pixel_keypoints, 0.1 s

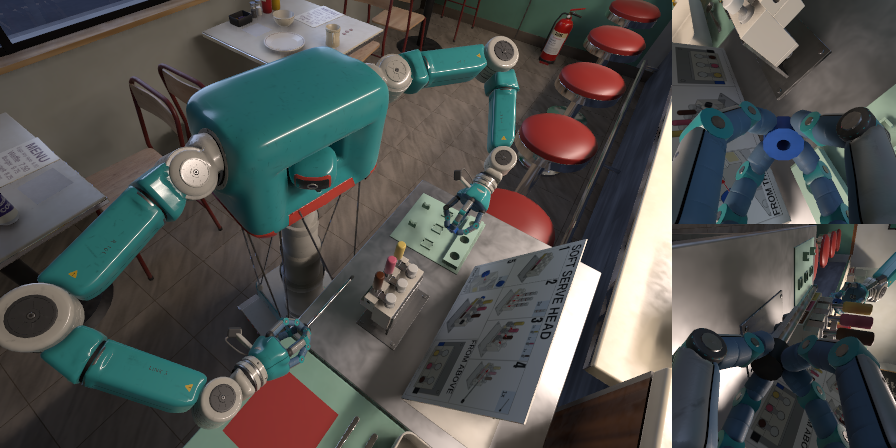R -70 220 735, 58 -34 74, 73 -17 -66, 13, tips 0 -18 122, 7 0 117, 0 8 117, -20 0 122. L 306 10 920, -59 81 -5, -77 -54 34, 18, tips 0 15 122, 16 0 121, 0 -16 121, -16 0 121. Base. Camera 1699, 4 -62 -79

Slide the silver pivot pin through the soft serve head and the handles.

R415751463457689463464689473t499526482i483496487m497483487r536497472 L628458514599504487606513502t500483490i476500485m500525485r524500485 B500500500
